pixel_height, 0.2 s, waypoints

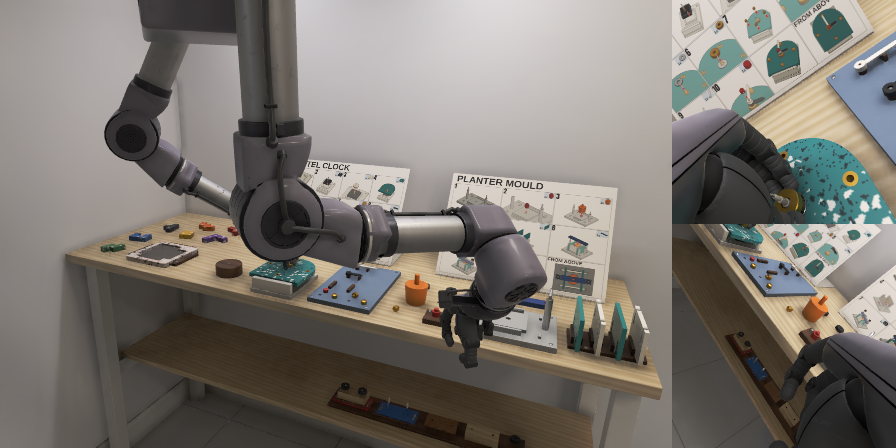R 211 426 692, -2 100 2, -6 -2 100, 20, tips 15 22 108, 23 71 110, 5 43 74, -11 40 66, -27 38 59. L -112 453 1166, -1 100 0, -29 0 -96, 16, tips 14 -31 124, 22 -61 125, 5 -62 125, -12 -43 56, -28 -40 51. Base. Camera 511, 1 28 96, 100 -2 0

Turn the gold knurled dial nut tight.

R457354085500500500499t500500500i500500500m500500500r500500500l500500500 L287261058500550499485t504467486i499517494m500515493r500501500l500501500 B500500500
